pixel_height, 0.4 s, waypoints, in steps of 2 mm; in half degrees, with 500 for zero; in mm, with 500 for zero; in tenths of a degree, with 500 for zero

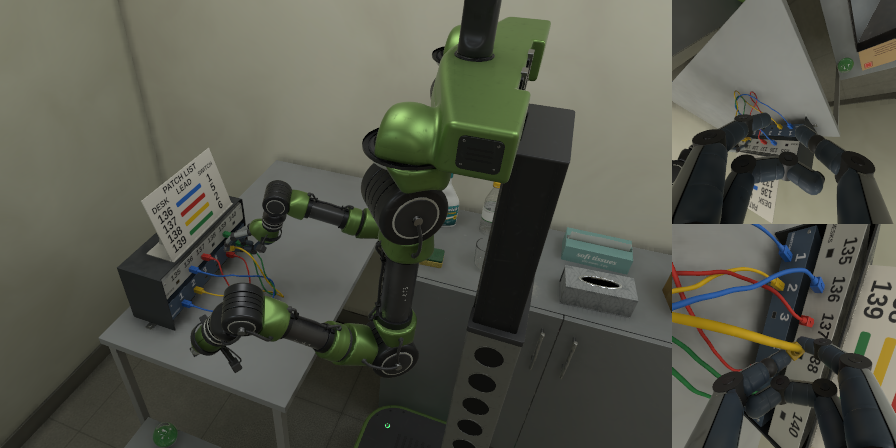R -297 947 1141, -81 59 4, -59 -80 -14, 0, tips 0 -1 141, 12 22 148, -12 -21 98. L -258 863 735, -13 79 60, -83 24 -50, 4, tips 0 21 145, 12 -23 147, -12 22 97. Base. Camera 1998, 0 60 80, 100 0 0

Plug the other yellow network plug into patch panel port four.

R234246524550486521501t500518489i500471487m500500499 L218337568t500500500i500500500m500499500 B500500500
